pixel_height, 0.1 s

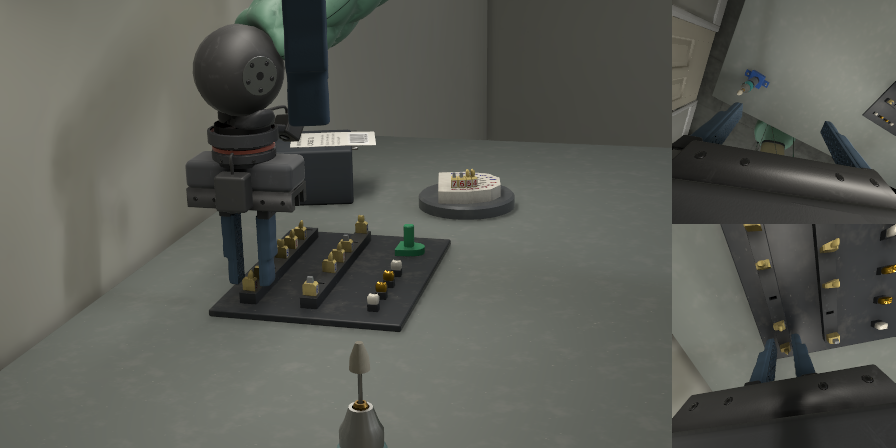R -100 401 1077, 0 100 0, 96 0 -28, 22. L -19 119 627, 0 100 0, -1 0 100, 110. Base. Camera 437, -1 31 95, 100 4 0

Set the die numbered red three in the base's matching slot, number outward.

R251271037500500500478 L308079318 B500500500
